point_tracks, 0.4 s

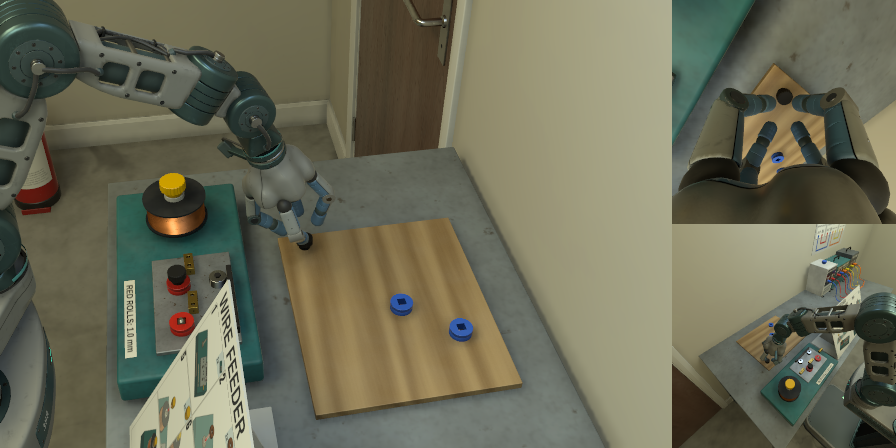R -59 -4 1309, 25 61 76, 96 -27 -10, 36, tips 0 -28 158, 28 0 157, 0 28 158, -28 0 158. Base. Camera 959, 2 -74 -67
0: (274.9, 171.7, 1.218)
1: (281.0, 225.6, 1.311)
2: (314.6, 215.9, 1.306)
3: (0.000, -0.028, 0.158)
4: (0.028, 0.000, 0.157)
5: (0.000, 0.028, 0.158)
6: (-0.028, 0.000, 0.158)
base: (0.000, 0.000, 0.000)

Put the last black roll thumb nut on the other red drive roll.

0: (276.1, 171.6, 1.220)
1: (282.1, 225.5, 1.313)
2: (315.7, 215.8, 1.308)
3: (0.000, -0.027, 0.158)
5: (0.000, 0.027, 0.158)
6: (-0.027, 0.000, 0.158)
